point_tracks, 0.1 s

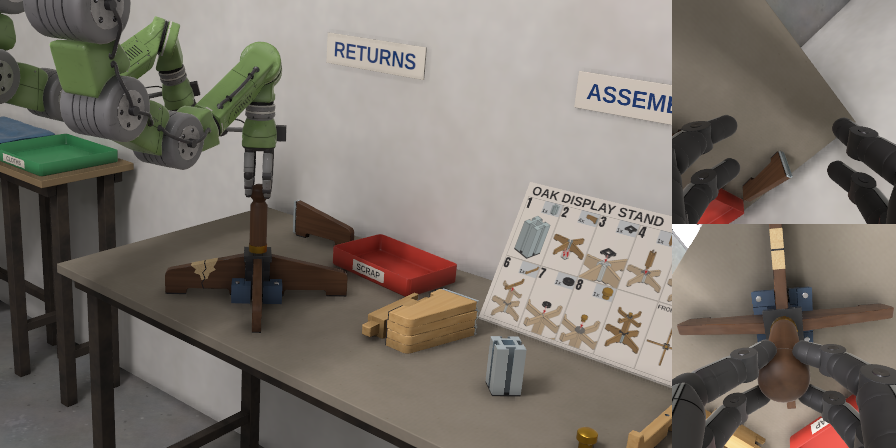R -158 -71 1842, -5 95 32, -2 -32 95, 11, tips 20 -12 146, 18 14 145, -18 18 146, -18 -18 146. L -341 -203 2108, 15 81 57, -11 -56 82, 69, tips 18 43 147, 18 -42 147, -18 -43 147, -18 43 147. Base. Camera 758, 5 -95 -32
0: (258.9, 130.7, 1.804)
1: (257.2, 190.4, 1.828)
2: (258.1, 186.1, 1.857)
3: (0.020, -0.012, 0.146)
4: (0.018, 0.014, 0.145)
5: (-0.018, 0.018, 0.146)
6: (-0.018, -0.018, 0.146)
10: (176.5, 90.4, 2.039)
11: (189.6, 127.2, 2.144)
12: (188.9, 145.5, 2.071)
13: (0.018, 0.043, 0.147)
14: (0.018, -0.042, 0.147)
15: (-0.018, -0.043, 0.147)
16: (-0.018, 0.043, 0.147)
base: (0.000, 0.000, 0.000)

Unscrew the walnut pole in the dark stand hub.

0: (259.2, 130.6, 1.805)
1: (259.9, 189.5, 1.834)
2: (256.0, 186.8, 1.851)
3: (0.019, 0.002, 0.139)
4: (0.018, -0.007, 0.135)
5: (-0.018, -0.005, 0.135)
6: (-0.018, 0.006, 0.135)
10: (176.7, 90.5, 2.039)
11: (189.7, 127.2, 2.145)
12: (189.0, 145.7, 2.071)
14: (0.018, -0.043, 0.147)
